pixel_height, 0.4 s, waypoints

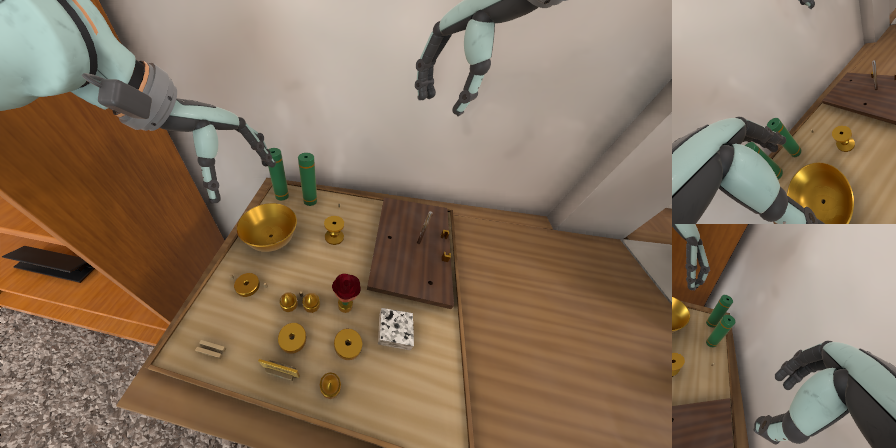R 133 120 323, 0 100 0, -48 0 88, 41, tips 13 13 104, 20 66 105, 5 66 105. L -128 211 282, 21 97 -15, -52 -2 -85, 81, tips 13 11 103, 20 -88 105, 5 -89 105. Base. Head 0 21. Camera 370, 0 74 67, 100 0 0

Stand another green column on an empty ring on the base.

R443096249500500500500t500499500i500500500m500500500 L244175159500500500499t500500500i500499500m500500500 B513554545
